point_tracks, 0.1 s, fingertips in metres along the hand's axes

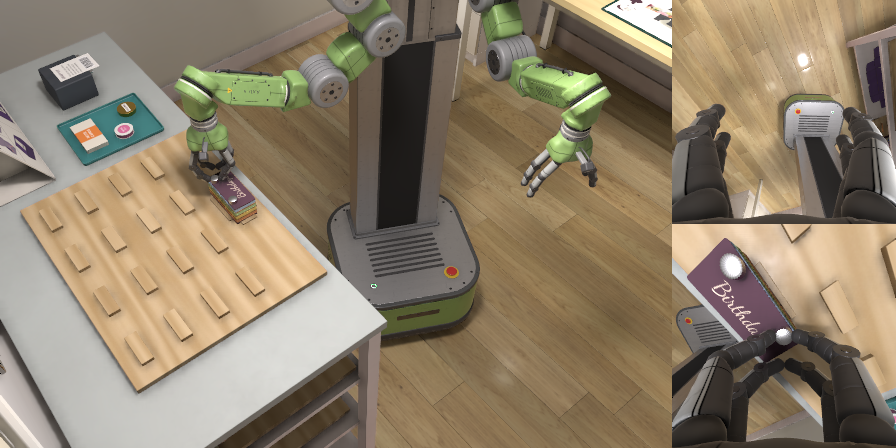R -288 -126 1694, 2 65 76, -100 6 -2, 15, tips 18 -15 147, 18 16 147, -18 8 144, -18 -8 144. L 511 -97 1631, 2 65 76, -98 16 -11, 126, tips 18 74 147, 18 -74 147, -18 -74 147, -18 74 147. Base. Camera 1285, -2 -65 -76
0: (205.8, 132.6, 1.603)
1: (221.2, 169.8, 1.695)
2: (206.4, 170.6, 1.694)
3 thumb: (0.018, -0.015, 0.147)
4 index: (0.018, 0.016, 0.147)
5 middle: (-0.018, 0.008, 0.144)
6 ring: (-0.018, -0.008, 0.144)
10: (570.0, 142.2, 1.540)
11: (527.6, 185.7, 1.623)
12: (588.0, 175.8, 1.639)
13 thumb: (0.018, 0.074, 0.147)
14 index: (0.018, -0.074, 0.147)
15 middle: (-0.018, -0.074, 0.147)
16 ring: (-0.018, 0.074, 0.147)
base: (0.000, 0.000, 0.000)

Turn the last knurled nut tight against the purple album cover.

0: (205.9, 132.8, 1.604)
1: (221.6, 169.9, 1.696)
2: (206.1, 170.9, 1.695)
3 thumb: (0.018, -0.016, 0.147)
4 index: (0.018, 0.017, 0.147)
5 middle: (-0.018, 0.010, 0.144)
6 ring: (-0.018, -0.010, 0.144)
